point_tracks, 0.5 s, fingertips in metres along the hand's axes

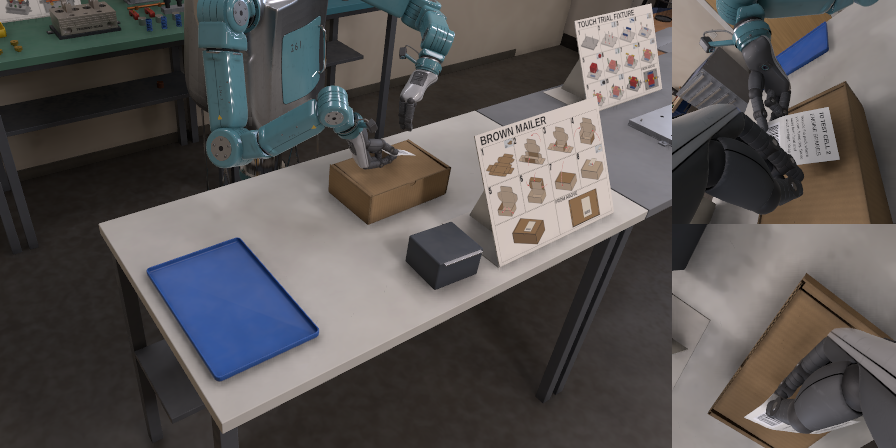R 136 -169 1497, 84 -5 53, -28 81 52, 0, tips 15 44 123, 16 54 124, 6 45 62. L 178 -251 1587, -9 84 54, 41 -46 79, 0, tips 15 -41 124, 22 -50 125, 4 -49 125. Base. Camera 905, 6 -80 -60
0: (350.3, 151.8, 1.433)
1: (393.4, 148.7, 1.492)
2: (390.7, 156.0, 1.503)
3 thumb: (0.015, 0.044, 0.123)
4 index: (0.016, 0.054, 0.124)
5 middle: (0.006, 0.045, 0.062)
10: (412.8, 78.3, 1.522)
11: (406.5, 122.6, 1.594)
12: (404.0, 125.3, 1.579)
13 thumb: (0.015, -0.041, 0.124)
14 index: (0.022, -0.050, 0.125)
15 middle: (0.004, -0.049, 0.125)
base: (0.000, 0.000, 0.000)

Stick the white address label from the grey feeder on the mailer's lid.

0: (351.9, 157.0, 1.443)
1: (393.2, 157.8, 1.508)
2: (389.8, 165.1, 1.517)
3 thumb: (0.020, 0.055, 0.119)
4 index: (0.017, 0.045, 0.121)
5 middle: (0.006, 0.045, 0.063)
10: (384.0, 95.6, 1.501)
11: (379.0, 139.8, 1.573)
12: (376.2, 142.6, 1.557)
13 thumb: (0.015, -0.043, 0.123)
14 index: (0.020, -0.048, 0.125)
base: (0.000, 0.000, 0.001)
